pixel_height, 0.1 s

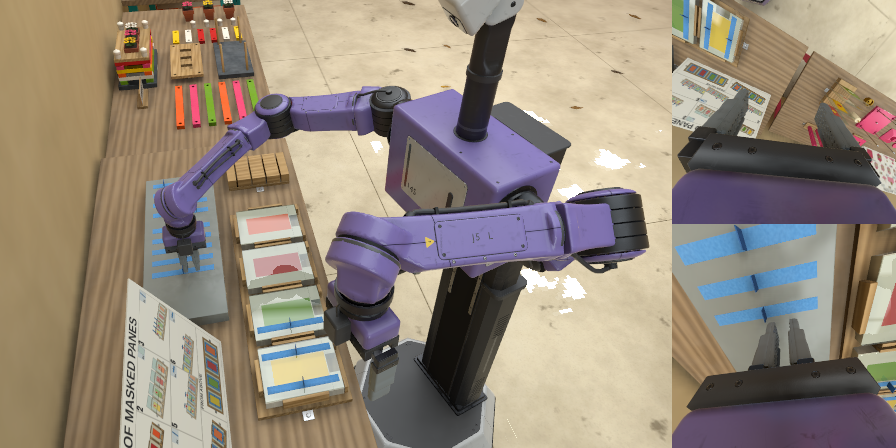R -340 1014 937, 1 100 0, 97 -1 23, 18. L 44 630 416, 0 100 0, 50 0 -87, 94. Base. Camera 1054, 2 68 73, 100 -2 0

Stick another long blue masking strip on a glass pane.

R180260039500500501500 L357358423 B500500500
